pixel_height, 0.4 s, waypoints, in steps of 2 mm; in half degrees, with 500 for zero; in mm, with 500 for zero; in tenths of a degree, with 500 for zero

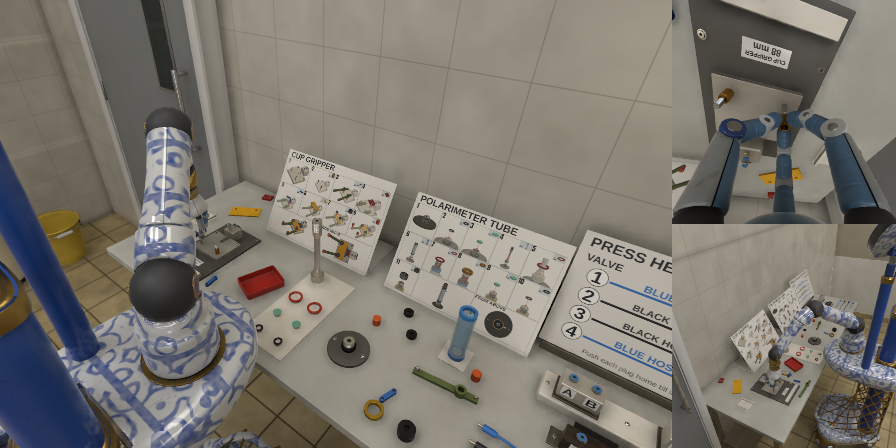R -429 763 1044, 2 100 8, -62 -5 78, 8, tips 0 -11 146, 11 6 146, -11 6 145. Base. Camera 1631, 1 57 82, 100 -2 0

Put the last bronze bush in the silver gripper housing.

R200237423500500500492t500514493i482490489m517491489 B500500500
